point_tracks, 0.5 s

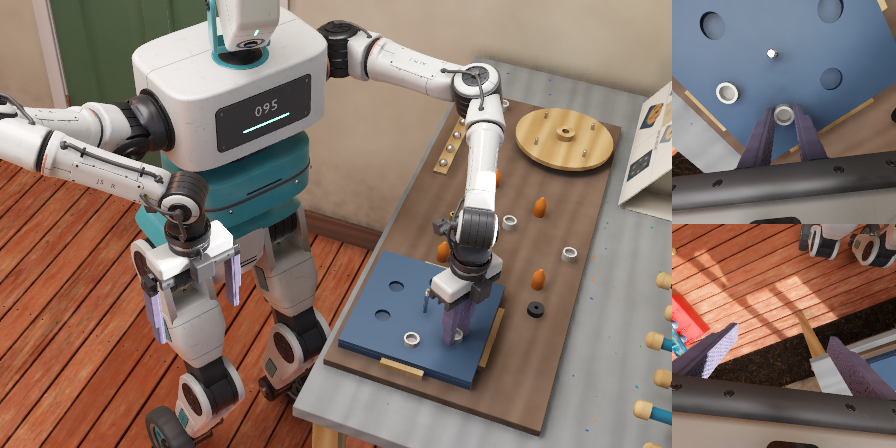R -229 150 1485, -4 73 68, 79 -40 47, 128. L 217 196 1640, -4 73 68, 77 -41 49, 27. Base. Camera 1312, 4 -73 -68
0: (190.5, 263.2, 1.403)
1: (156.1, 334.7, 1.450)
2: (233.7, 294.6, 1.519)
10: (463.7, 285.9, 1.558)
11: (463.3, 325.1, 1.651)
12: (445.3, 337.1, 1.628)
base: (0.000, 0.000, 0.000)

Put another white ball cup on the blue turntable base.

0: (190.3, 263.2, 1.403)
1: (155.9, 334.7, 1.450)
2: (233.5, 294.6, 1.519)
10: (463.7, 286.0, 1.558)
11: (465.8, 323.5, 1.655)
12: (442.7, 339.0, 1.625)
